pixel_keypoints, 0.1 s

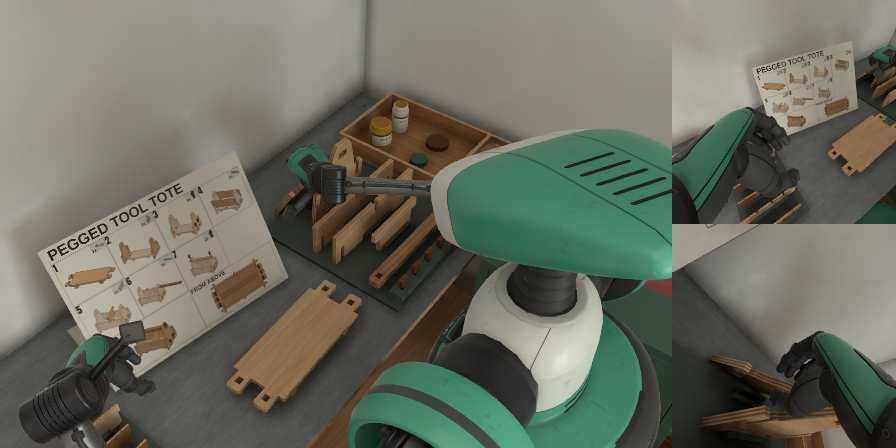R -66 -102 1542, 9 21 97, -64 -73 22, 23, tips 15 28 124, 21 65 125, 4 66 125, -12 67 122, -28 68 109. L -272 206 952, 39 41 83, 63 54 -56, 34, tips 15 -23 124, 21 -71 125, 4 -71 125, -12 -72 122, -27 -74 109. Base. Camera 1131, 0 -71 -70

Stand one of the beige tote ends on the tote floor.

R463407510477440509465419509t501500500i500500500m500500500l500500500 L243688500311738501295704499t500500500i500500500m500500500r500500500l500501500 B500500500
